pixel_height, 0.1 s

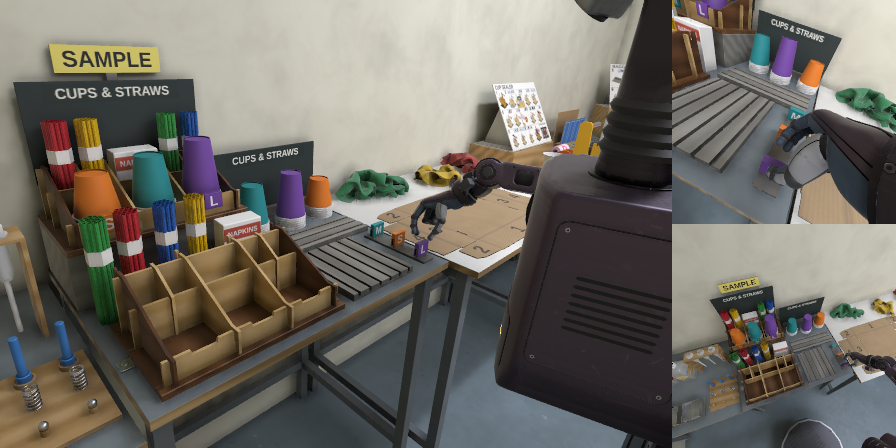R 226 402 920, -30 91 -28, -70 -1 72, 28, tips 13 19 104, 20 60 105, 5 60 106, -8 34 56, -18 33 50. Base. Camera 452, 2 39 92, 100 -5 0

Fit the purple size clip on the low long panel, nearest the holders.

R422235043500500500498t500502500i500498500m500497499r500500499l500500499 B500500500
